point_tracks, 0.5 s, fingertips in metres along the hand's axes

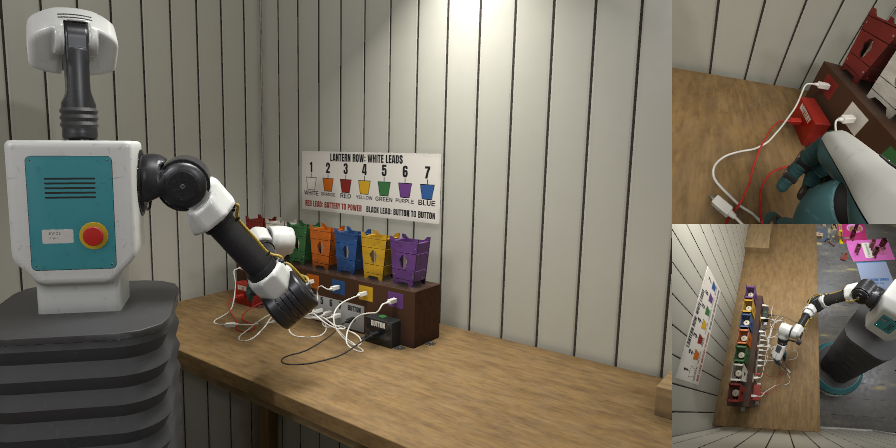R -244 199 1676, -29 94 16, -26 -23 94, 11, tips 15 29 124, 16 65 126, 7 43 74, -10 40 66, -21 39 59. Base. Camera 530, 0 -99 -14
0: (260.5, 253.6, 1.657)
1: (249.7, 295.1, 1.661)
2: (248.3, 291.3, 1.690)
3 thumb: (0.015, 0.029, 0.124)
4 index: (0.016, 0.065, 0.126)
5 middle: (0.007, 0.043, 0.074)
6 ring: (-0.010, 0.040, 0.066)
7 little: (-0.021, 0.039, 0.059)
base: (0.000, 0.000, 0.000)

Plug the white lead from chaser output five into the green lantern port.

0: (265.8, 278.3, 1.657)
1: (239.5, 312.6, 1.657)
2: (241.4, 309.3, 1.687)
4 index: (0.015, 0.066, 0.126)
5 middle: (0.007, 0.043, 0.073)
7 little: (-0.021, 0.040, 0.059)
